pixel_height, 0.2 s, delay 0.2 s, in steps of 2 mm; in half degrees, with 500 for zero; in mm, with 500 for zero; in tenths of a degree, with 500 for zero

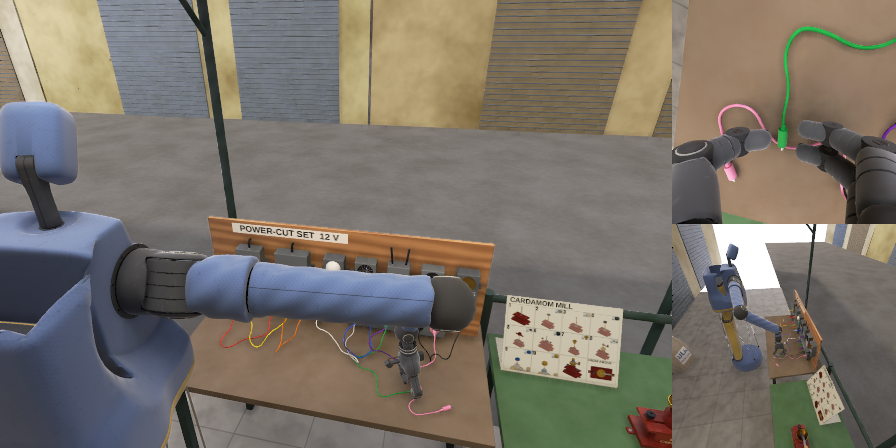R 253 1168 1017, 14 99 2, -15 0 99, 29, tips 0 -26 159, 15 25 160, -15 25 160. Base. Camera 1197, -1 46 89, 100 1 0

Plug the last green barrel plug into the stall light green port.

R411387012500501500496t500502500i500498500m500498500
